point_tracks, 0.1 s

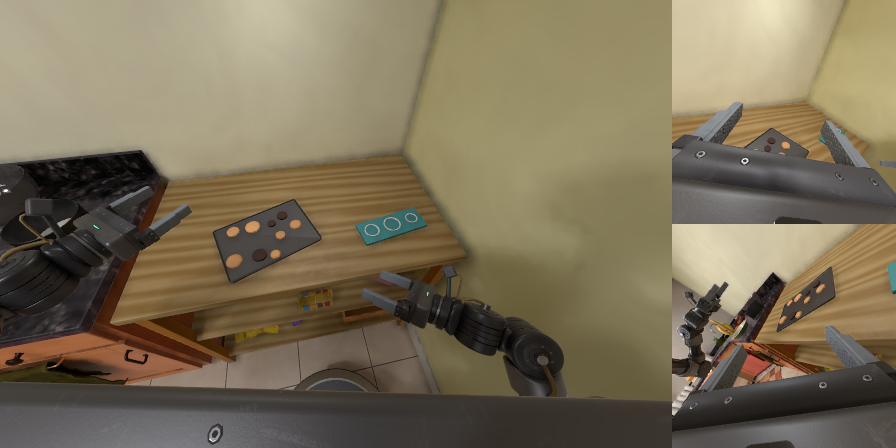R 97 140 523, -85 -28 45, 50 -14 86, 110. L -352 -45 459, 47 -63 61, 88 34 -32, 110. Base. Camera 648, 0 -64 -77
0: (430.0, 306.0, 0.469)
1: (366.0, 294.7, 0.467)
2: (385.0, 273.8, 0.578)
10: (97.2, 240.9, 0.385)
11: (184.1, 211.2, 0.438)
12: (143.5, 191.3, 0.479)
base: (0.000, 0.000, 0.000)

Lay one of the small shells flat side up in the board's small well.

0: (430.5, 306.1, 0.469)
1: (366.5, 294.6, 0.467)
2: (385.5, 273.8, 0.578)
10: (98.3, 240.7, 0.385)
11: (185.0, 211.1, 0.438)
12: (144.3, 191.2, 0.480)
base: (0.012, -0.001, -0.105)
